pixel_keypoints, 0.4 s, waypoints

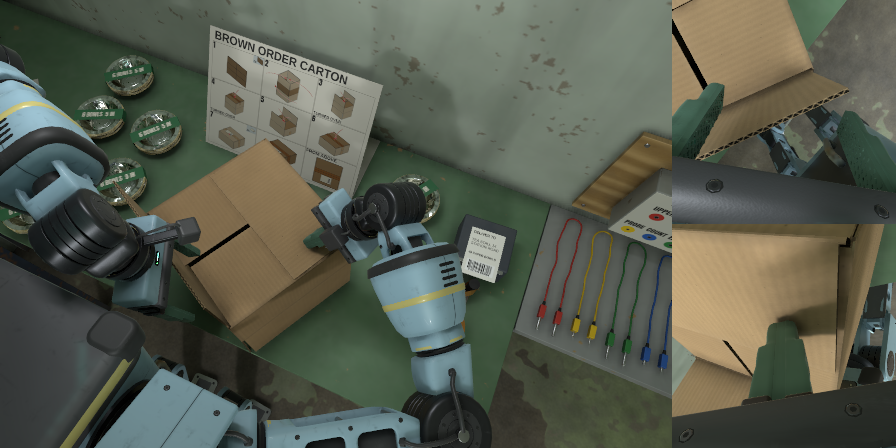R -42 30 841, -61 27 74, 56 81 17, 0. L -217 86 688, 28 38 88, 3 92 -40, 88. Base. Camera 1054, 0 -41 -91

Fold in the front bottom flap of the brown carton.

R518497507473518507480531507 L336518541381612534386511532 B500500500
